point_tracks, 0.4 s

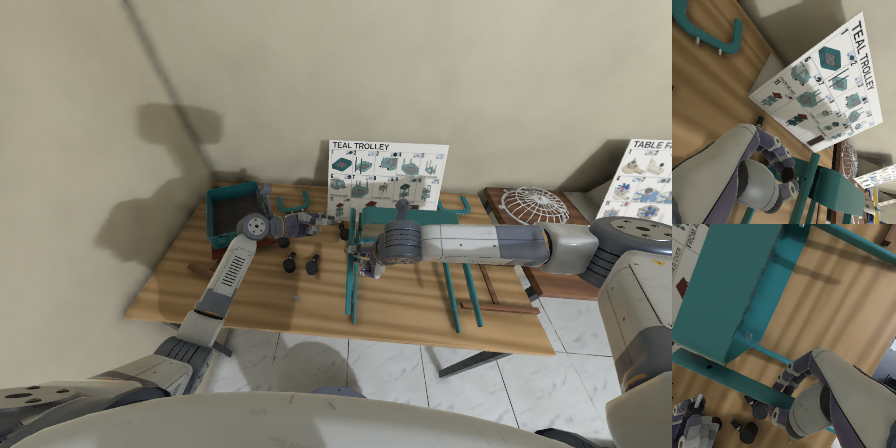R 47 84 627, -75 4 66, 59 51 63, 16, tips 15 29 124, 24 60 126, 6 61 125, -10 43 56, -22 42 51. L -19 -8 681, 100 6 -1, -2 16 -99, 14, tips 16 -31 124, 24 -60 125, 6 -61 125, -10 -43 55, -22 -42 50. Base. Head 5 49. Camera 678, 0 -65 -76
0: (390.8, 255.2, 0.547)
1: (348.1, 250.1, 0.615)
2: (355.0, 255.6, 0.638)
3: (0.015, 0.029, 0.124)
4: (0.024, 0.060, 0.126)
5: (0.006, 0.061, 0.125)
6: (-0.010, 0.043, 0.056)
7: (-0.022, 0.042, 0.051)
10: (289.5, 217.8, 0.683)
11: (328.5, 221.1, 0.664)
12: (329.1, 219.4, 0.698)
13: (0.016, -0.031, 0.124)
14: (0.024, -0.060, 0.125)
15: (0.006, -0.061, 0.125)
16: (-0.010, -0.043, 0.055)
17: (-0.022, -0.042, 0.050)
base: (0.000, 0.000, 0.000)
head: (0.082, 0.859)

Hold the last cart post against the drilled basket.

0: (390.9, 255.3, 0.547)
1: (349.6, 251.3, 0.619)
2: (353.7, 254.6, 0.633)
3: (0.017, 0.041, 0.121)
4: (0.023, 0.051, 0.123)
5: (0.006, 0.057, 0.124)
6: (-0.010, 0.044, 0.056)
7: (-0.021, 0.041, 0.052)
10: (289.3, 218.3, 0.691)
11: (328.0, 220.8, 0.680)
12: (328.3, 220.0, 0.699)
13: (0.017, -0.042, 0.121)
14: (0.023, -0.055, 0.123)
15: (0.006, -0.055, 0.123)
17: (-0.021, -0.041, 0.051)
head: (0.083, 0.859)
